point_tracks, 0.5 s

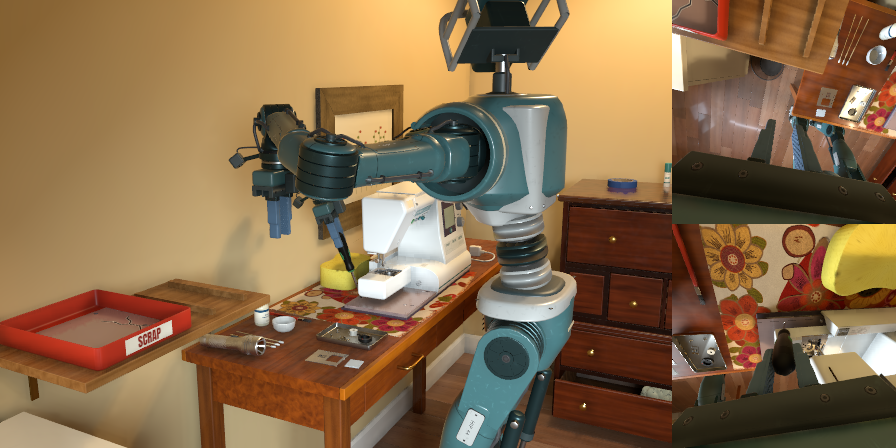R 11 47 1866, 34 92 22, 25 -31 92, 25. L -107 12 1318, 1 98 22, 48 -20 85, 24. Base. Camera 1382, -2 -98 -21
0: (323.8, 199.5, 1.840)
1: (336.9, 242.9, 1.845)
2: (340.9, 237.4, 1.886)
10: (277.4, 167.1, 1.292)
11: (285.5, 226.7, 1.337)
12: (272.9, 231.4, 1.299)
base: (0.000, 0.000, 0.000)

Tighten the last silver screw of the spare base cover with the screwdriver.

0: (324.3, 201.1, 1.840)
1: (339.1, 242.7, 1.856)
2: (339.6, 240.6, 1.876)
10: (277.5, 167.3, 1.292)
11: (285.7, 226.8, 1.337)
12: (272.9, 231.6, 1.299)
